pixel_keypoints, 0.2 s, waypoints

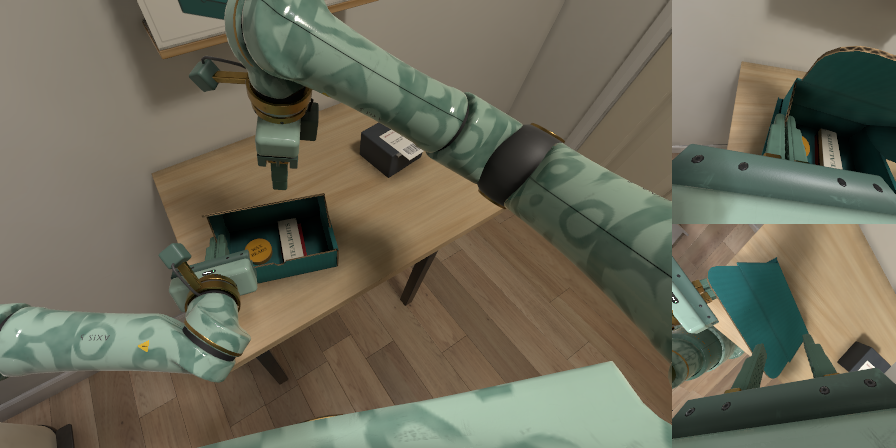R -80 -86 478, -14 42 90, -1 -91 42, 50. L -200 34 556, -25 -50 83, 96 -26 13, 2. Base. Head -10 55. Camera 595, 0 -57 -82

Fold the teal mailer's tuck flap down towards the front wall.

R421321518432446507431390512 L379599500387527499377530500 B500500500 E500500
